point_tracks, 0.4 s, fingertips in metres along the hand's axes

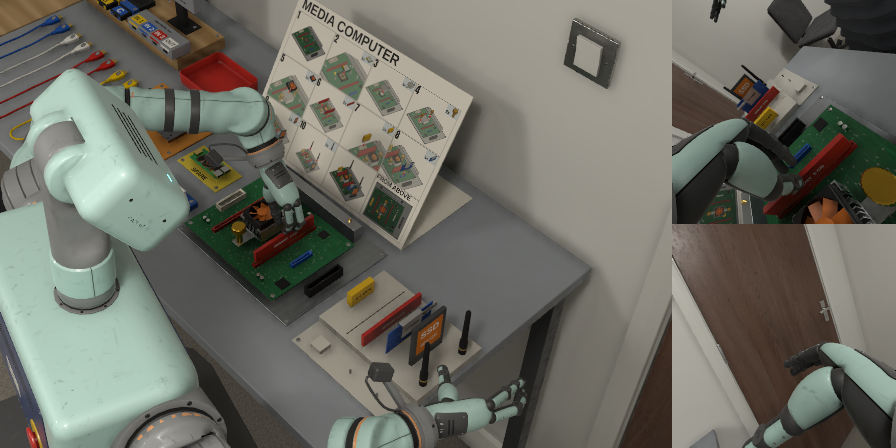R 183 197 1270, 34 -39 86, 94 16 -30, 81, tips 13 -10 103, 18 89 104, 3 90 105. L -90 0 1712, -1 70 72, -68 -53 51, 10, tips 12 -29 105, 18 -51 105, 4 -51 105. Base. Camera 1306, 1 -69 -72
0: (457.3, 431.9, 1.167)
1: (441.1, 370.2, 1.285)
2: (519.2, 386.7, 1.254)
3 thumb: (0.013, -0.010, 0.103)
4 index: (0.018, 0.089, 0.104)
5 middle: (0.003, 0.090, 0.105)
10: (280.1, 171.4, 1.626)
11: (276.4, 218.3, 1.720)
12: (287.7, 227.6, 1.705)
13 thumb: (0.012, -0.029, 0.105)
14 index: (0.018, -0.051, 0.105)
15 middle: (0.004, -0.051, 0.105)
base: (0.000, 0.000, 0.000)

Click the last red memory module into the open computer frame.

0: (457.4, 432.1, 1.167)
1: (441.2, 370.3, 1.285)
2: (519.3, 386.9, 1.255)
10: (289.5, 177.9, 1.613)
11: (287.9, 225.9, 1.705)
12: (300.1, 235.1, 1.689)
13 thumb: (0.012, -0.028, 0.104)
15 middle: (0.003, -0.052, 0.105)
